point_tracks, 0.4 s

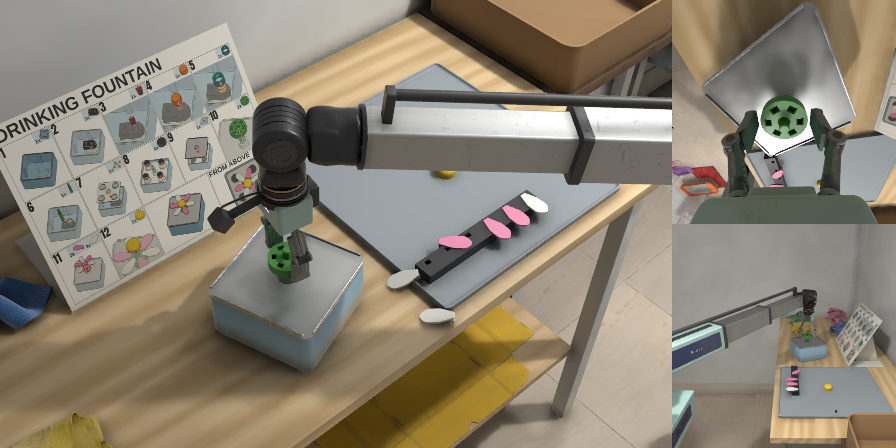R -70 45 1306, 0 69 73, -52 -62 59, 64. Base. Camera 1109, 0 -69 -72
0: (282.6, 195.0, 1.218)
1: (300.7, 274.1, 1.281)
2: (271.9, 236.1, 1.330)
base: (0.000, 0.000, 0.000)

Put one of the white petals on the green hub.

0: (317.0, 172.1, 1.207)
1: (330.3, 249.8, 1.274)
2: (310.0, 216.0, 1.317)
